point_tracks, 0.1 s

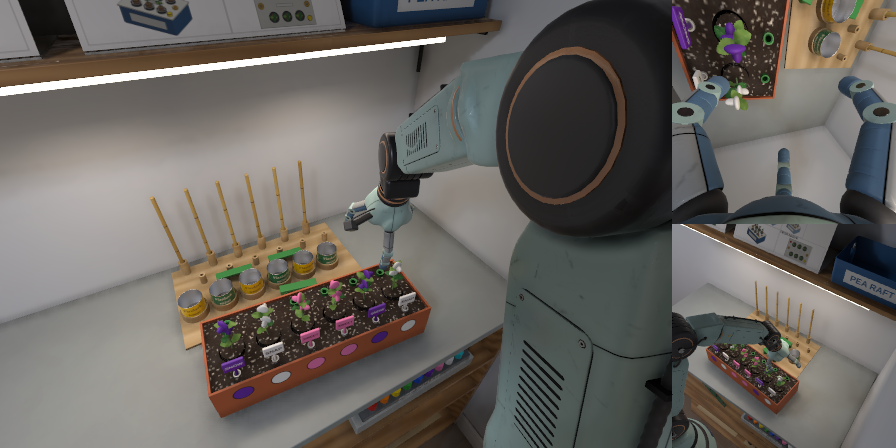R 96 21 712, -5 50 87, -5 -87 50, 130, tips 0 -73 147, 63 36 146, -63 36 147. Base. Camera 1574, 0 -77 -63
0: (389.0, 202.3, 0.608)
1: (382.6, 264.0, 0.675)
2: (374.9, 203.8, 0.749)
3: (0.000, -0.073, 0.147)
4: (0.063, 0.036, 0.146)
5: (-0.063, 0.036, 0.147)
base: (0.000, 0.000, 0.000)

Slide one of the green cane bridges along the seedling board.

0: (365.9, 196.6, 0.632)
1: (356.5, 255.7, 0.701)
2: (358.2, 198.1, 0.773)
4: (0.064, 0.036, 0.146)
5: (-0.064, 0.036, 0.146)
